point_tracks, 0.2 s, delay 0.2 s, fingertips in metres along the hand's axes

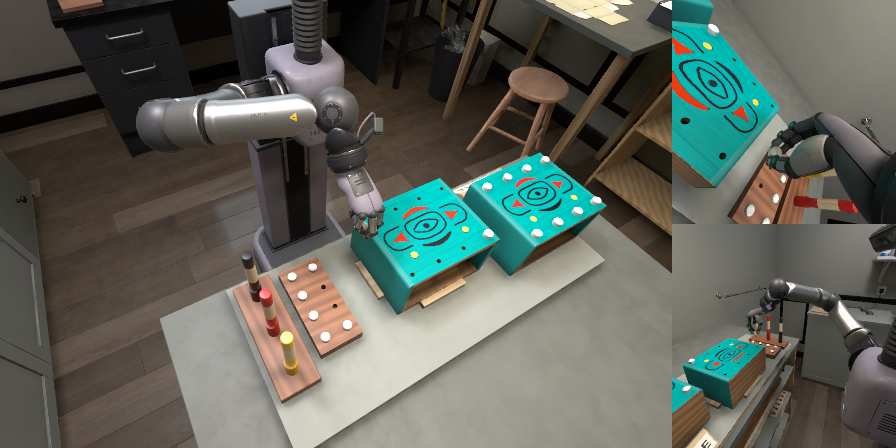R 49 1 647, -5 60 80, 49 71 -50, 10, tips 13 28 105, 20 51 105, 5 52 105, -8 35 49. Base. Camera 708, 4 -60 -80
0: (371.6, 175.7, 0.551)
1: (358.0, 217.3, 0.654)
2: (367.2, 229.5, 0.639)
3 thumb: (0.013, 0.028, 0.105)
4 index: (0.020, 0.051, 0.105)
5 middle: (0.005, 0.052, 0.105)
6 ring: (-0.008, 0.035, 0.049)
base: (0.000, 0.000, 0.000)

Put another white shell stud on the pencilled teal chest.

0: (425.0, 147.5, 0.597)
1: (406.2, 192.2, 0.699)
2: (412.5, 199.4, 0.689)
3 thumb: (0.013, 0.038, 0.102)
4 index: (0.020, 0.047, 0.104)
5 middle: (0.005, 0.047, 0.104)
